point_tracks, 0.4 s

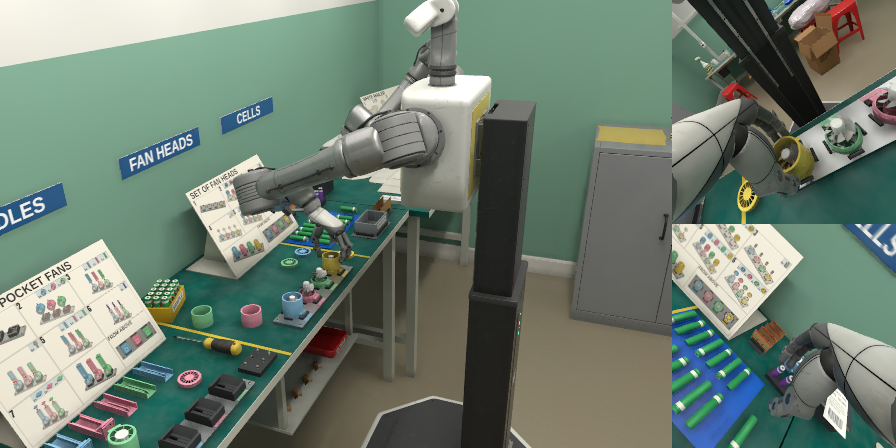R -16 -191 2185, 3 92 40, -99 -2 13, 56, tips 13 15 134, 25 87 136, 7 87 136, -11 43 71. L -16 97 1785, 3 92 39, -93 -11 34, 59, tips 12 -13 134, 26 -87 135, 7 -88 136, -11 -45 69. Base. Camera 863, -4 -92 -40
0: (329.6, 140.3, 2.137)
1: (340.9, 171.8, 2.180)
2: (320.6, 171.5, 2.190)
3: (0.013, 0.015, 0.134)
4: (0.025, 0.087, 0.136)
5: (0.007, 0.087, 0.136)
6: (-0.011, 0.043, 0.071)
10: (328.3, 218.3, 1.739)
11: (317.7, 253.0, 1.799)
12: (341.8, 256.5, 1.772)
13: (0.012, -0.013, 0.134)
14: (0.026, -0.087, 0.135)
15: (0.007, -0.088, 0.136)
16: (-0.011, -0.045, 0.069)
base: (0.000, 0.000, 0.000)

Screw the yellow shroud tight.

0: (329.7, 140.3, 2.138)
1: (341.0, 171.8, 2.180)
2: (320.7, 171.5, 2.190)
3: (0.013, 0.014, 0.134)
4: (0.025, 0.086, 0.136)
6: (-0.011, 0.044, 0.071)
10: (328.0, 218.4, 1.737)
11: (318.3, 258.2, 1.766)
12: (340.7, 251.6, 1.803)
13: (0.012, -0.012, 0.134)
14: (0.026, -0.088, 0.135)
16: (-0.011, -0.043, 0.071)
